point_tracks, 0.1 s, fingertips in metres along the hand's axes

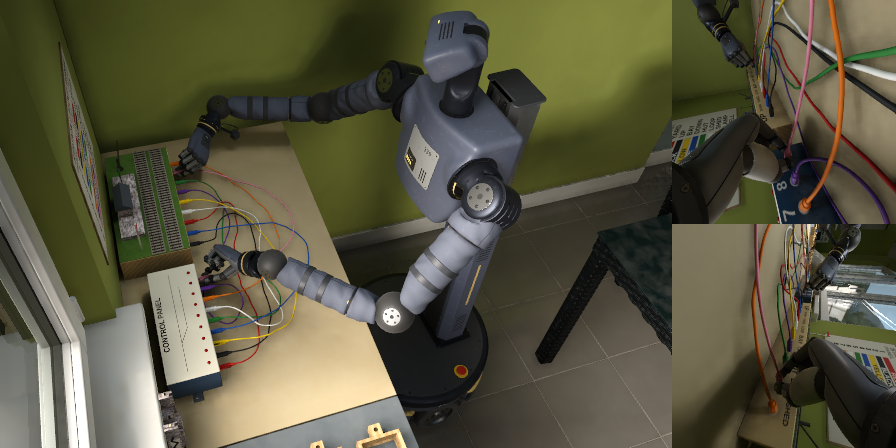R -460 -157 1914, -79 58 21, 33 68 -65, 0, tips 14 38 124, 16 58 125, 6 45 63, -10 43 56, -22 42 51. L -332 136 1671, -80 55 24, 31 72 -62, 0, tips 14 -37 124, 16 -57 126, 7 -45 63, -11 -43 56, -22 -42 51. Base. Camera 1413, 5 -65 -76
0: (209.5, 145.4, 1.889)
1: (178.5, 167.8, 1.921)
2: (179.6, 172.0, 1.908)
3 thumb: (0.014, 0.038, 0.124)
4 index: (0.016, 0.058, 0.125)
5 middle: (0.006, 0.045, 0.063)
6 ring: (-0.010, 0.043, 0.056)
7 little: (-0.022, 0.042, 0.051)
10: (241.6, 250.3, 1.643)
11: (206.8, 278.6, 1.665)
12: (205.3, 272.7, 1.677)
13 thumb: (0.014, -0.037, 0.124)
14 index: (0.016, -0.057, 0.126)
15 middle: (0.007, -0.045, 0.063)
16 ring: (-0.011, -0.043, 0.056)
17 little: (-0.022, -0.042, 0.051)
base: (0.000, 0.000, 0.000)

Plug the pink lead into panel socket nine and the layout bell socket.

0: (206.4, 146.2, 1.888)
1: (175.3, 168.3, 1.920)
2: (176.4, 172.6, 1.907)
3 thumb: (0.020, 0.073, 0.105)
4 index: (0.024, 0.023, 0.106)
5 middle: (0.006, 0.045, 0.062)
7 little: (-0.021, 0.042, 0.051)
10: (238.2, 252.5, 1.639)
11: (203.3, 280.9, 1.661)
12: (201.8, 274.9, 1.673)
13 thumb: (0.020, -0.073, 0.105)
14 index: (0.024, -0.019, 0.104)
16 ring: (-0.011, -0.044, 0.055)
